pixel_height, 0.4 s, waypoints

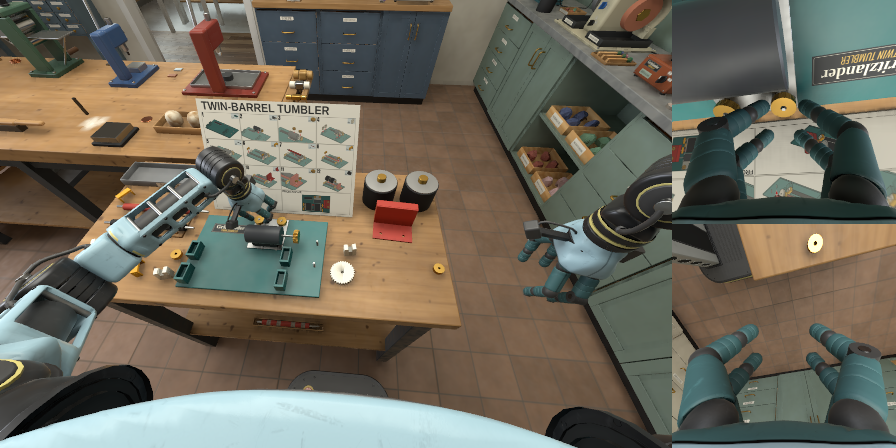R 362 407 178, 0 100 0, 28 0 96, 52, tips 19 -34 131, 19 34 131, -19 34 131, -19 -34 131. L -214 541 426, 7 96 26, -97 0 24, 29, tips 19 22 130, 19 -23 131, -19 -19 130, -19 20 130. Base. Camera 582, 0 81 58, 100 0 0

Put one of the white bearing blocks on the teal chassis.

R538275175500500500501t500500500i500500500m500500500r500500500 L256202083500500500502t499501501i500499501m500496501r500503501 B500500500
